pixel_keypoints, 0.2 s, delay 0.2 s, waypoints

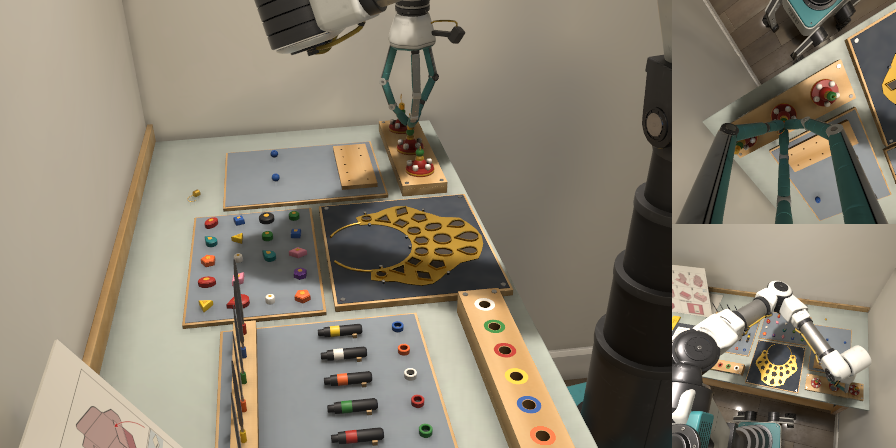R 139 -195 1398, 4 85 53, -81 33 -48, 1, tips 0 -6 199, 6 3 199, -6 4 199. Base. Camera 658, -4 -85 -53

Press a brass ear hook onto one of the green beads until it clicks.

R574246498578336499568342497t500497499i503502499m497502499 B500500500
